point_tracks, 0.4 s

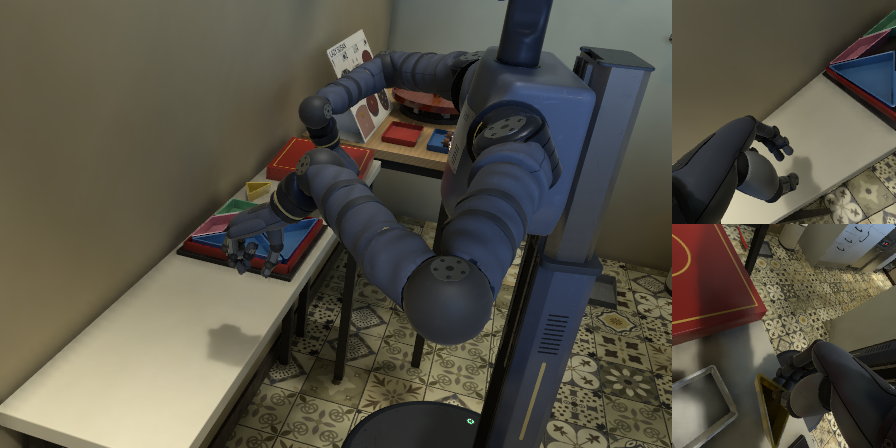R -9 -69 1514, -28 88 39, 91 11 41, 0, tips 15 39 124, 24 54 126, 6 54 125, -10 40 63, -21 39 56. L -133 70 1040, -9 88 46, 94 23 -25, 23, tips 15 -28 125, 24 -66 125, 6 -66 125, -9 -40 66, -21 -39 60. Base. Camera 679, 9 -88 -46
0: (345.5, 147.4, 1.467)
1: (327.3, 193.4, 1.510)
2: (334.9, 194.5, 1.518)
3: (0.015, 0.039, 0.124)
4: (0.024, 0.054, 0.126)
5: (0.006, 0.054, 0.125)
6: (-0.010, 0.040, 0.063)
7: (-0.021, 0.039, 0.056)
10: (256.4, 199.6, 0.985)
11: (265.8, 268.9, 1.034)
12: (241.8, 262.5, 1.045)
13: (0.015, -0.028, 0.125)
14: (0.024, -0.066, 0.125)
15: (0.006, -0.066, 0.125)
16: (-0.009, -0.040, 0.066)
17: (-0.021, -0.039, 0.060)
base: (0.000, 0.000, 0.000)

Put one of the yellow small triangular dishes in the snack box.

0: (326.4, 136.9, 1.413)
1: (307.5, 185.1, 1.453)
2: (315.4, 186.2, 1.462)
3: (0.016, 0.050, 0.120)
4: (0.023, 0.048, 0.123)
5: (0.006, 0.049, 0.123)
6: (-0.010, 0.040, 0.059)
7: (-0.021, 0.039, 0.053)
10: (256.3, 199.7, 0.984)
11: (265.8, 269.0, 1.034)
12: (241.8, 262.6, 1.045)
16: (-0.010, -0.040, 0.066)
17: (-0.021, -0.039, 0.059)
